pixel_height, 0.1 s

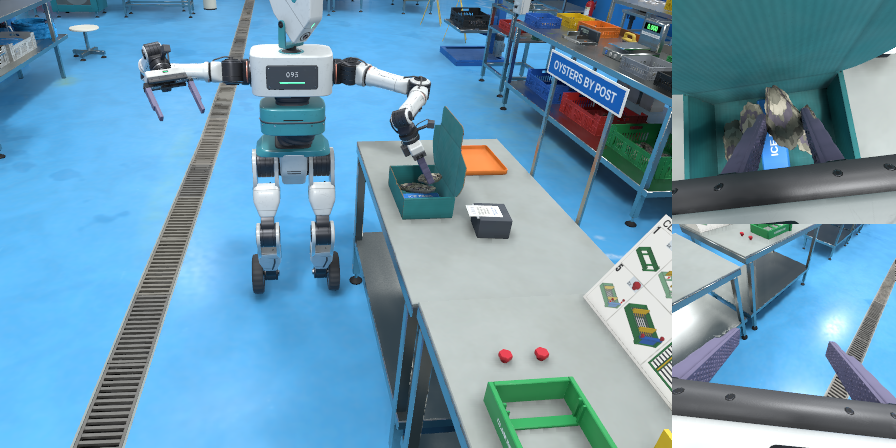R -493 594 1650, 47 58 -67, -82 0 -57, 128. L 361 854 1740, 47 88 5, 10 0 -99, 50. Base. Camera 972, 1 52 85, 100 -2 0

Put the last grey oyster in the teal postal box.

R181111379 L428177113500500500490 B500500500
